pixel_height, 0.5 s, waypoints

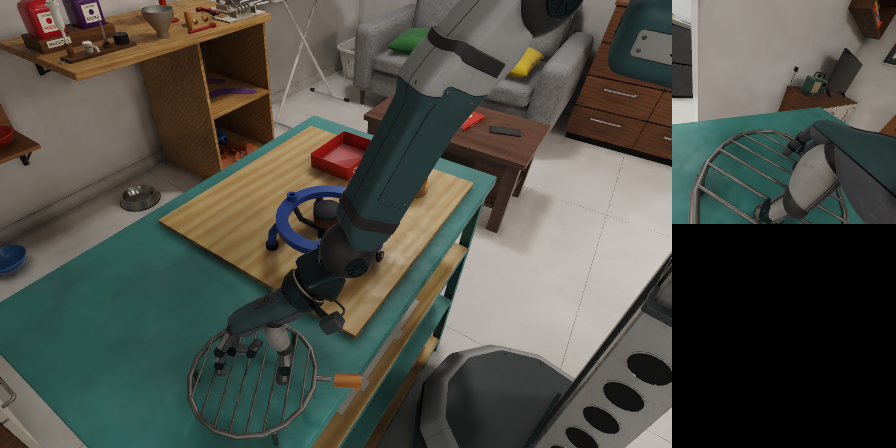R -114 562 321, -11 93 -36, -99 -9 8, 50, tips 15 2 124, 15 90 125, 6 43 74. Camera 605, 1 65 76, 100 -2 0

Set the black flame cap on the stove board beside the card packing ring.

R254328106508494513499t499501500i500502500m500500500
